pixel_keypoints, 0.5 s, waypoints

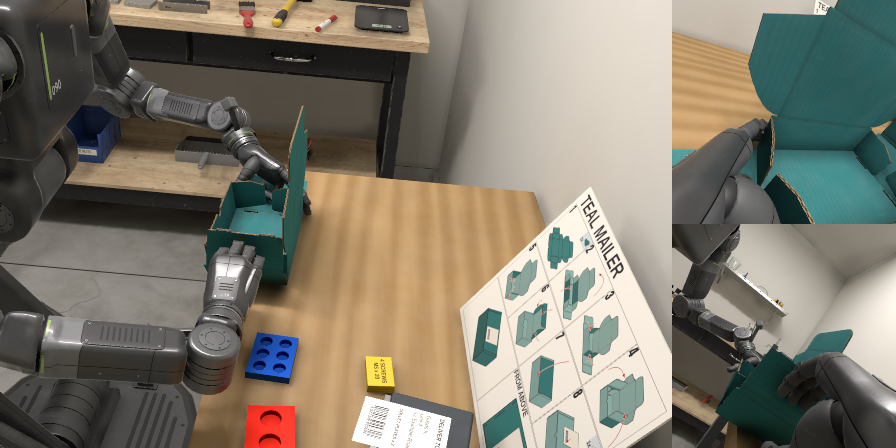R -168 89 1128, -1 10 100, 11 -99 10, 48, tips 14 15 124, 21 78 126, 4 78 125, -12 79 122, -28 81 110. L -147 -36 1390, -14 90 -42, -99 -13 5, 96, tips 15 23 119, 23 -137 104, 4 -139 114, -9 -38 60, -20 -38 55. Base. Camera 1637, 8 -82 -56

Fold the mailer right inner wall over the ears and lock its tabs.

R384576501392613501398545501t500500500i500500500m500500501r500500500l500500500 L435399502394471501452483501t502497501i502504504m501500499r499501499l500499503 B500500500
